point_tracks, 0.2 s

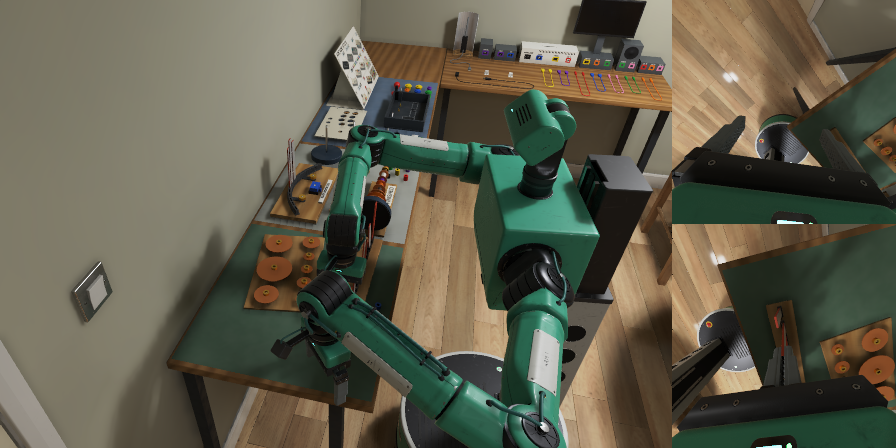R 12 178 1284, -2 78 62, -96 -18 20, 3. L -20 286 981, -1 78 62, -46 -55 69, 110. Base. Camera 1116, 1 -78 -62
0: (340.7, 258.5, 1.210)
1: (344.0, 294.9, 1.282)
2: (335.2, 293.1, 1.287)
10: (323.8, 331.4, 0.907)
11: (309.8, 347.8, 1.026)
12: (340.2, 399.3, 0.936)
base: (0.000, 0.000, 0.000)

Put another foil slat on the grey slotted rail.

0: (332.2, 247.2, 1.214)
1: (335.2, 284.5, 1.285)
2: (327.8, 282.0, 1.292)
10: (323.8, 331.3, 0.907)
11: (309.8, 347.8, 1.026)
12: (340.2, 399.2, 0.936)
